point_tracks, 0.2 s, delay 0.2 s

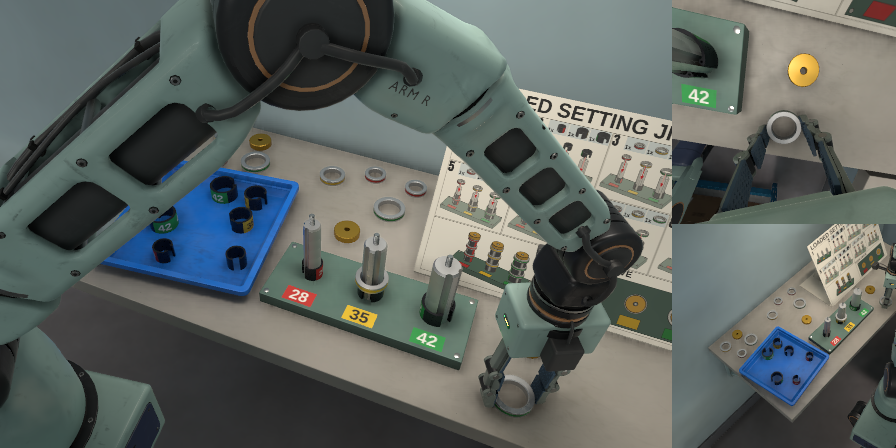R 230 212 695, -1 72 70, 100 -4 6, 54. Base. Camera 653, 2 -72 -70
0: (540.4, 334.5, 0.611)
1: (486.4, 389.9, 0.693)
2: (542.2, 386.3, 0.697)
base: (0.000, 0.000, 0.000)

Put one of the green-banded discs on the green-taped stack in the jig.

0: (541.9, 331.4, 0.607)
1: (491.0, 387.3, 0.689)
2: (540.0, 384.2, 0.693)
